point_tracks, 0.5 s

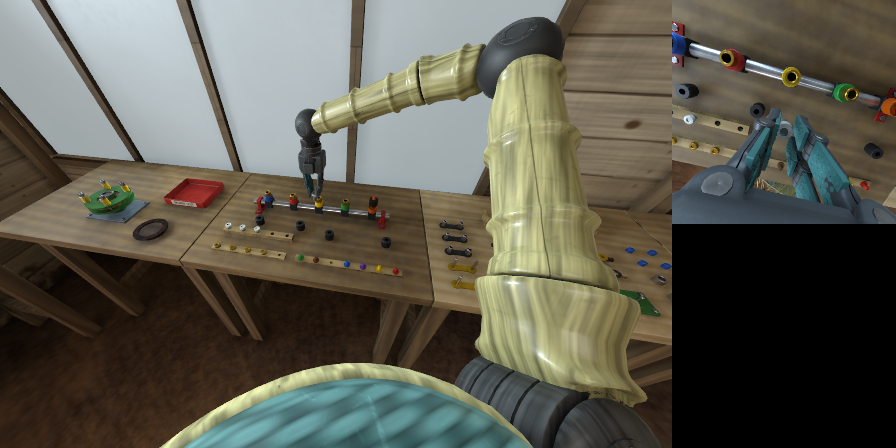R -77 -123 846, 0 73 68, 98 14 -15, 19. Head -22 43. Camera 666, 0 -73 -69
0: (311.3, 158.5, 0.764)
1: (308.4, 188.4, 0.849)
2: (318.8, 189.7, 0.843)
head: (-0.389, 0.755)

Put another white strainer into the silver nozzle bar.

0: (342.1, 154.9, 0.798)
1: (336.9, 184.1, 0.883)
2: (345.9, 185.1, 0.878)
